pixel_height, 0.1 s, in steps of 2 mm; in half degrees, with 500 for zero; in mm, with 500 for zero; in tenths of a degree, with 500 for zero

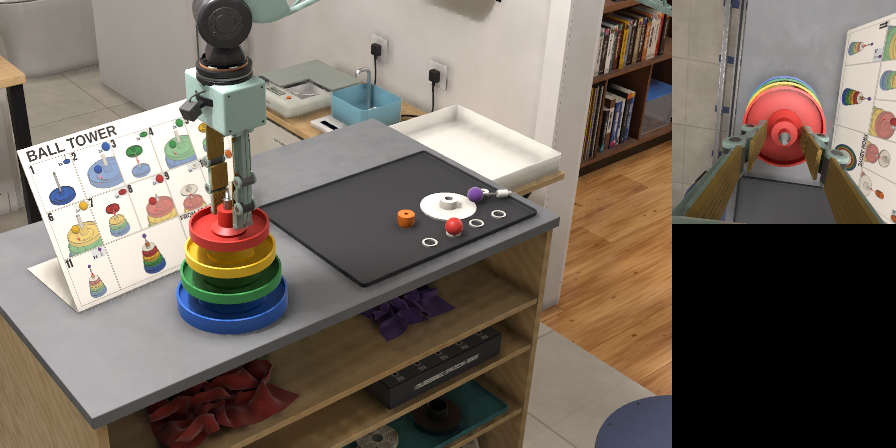R -169 832 1489, 0 100 0, -62 0 78, 56. Base. Camera 1888, 1 50 87, 100 -1 0

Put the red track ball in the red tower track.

R249192536500500500500 B500500500
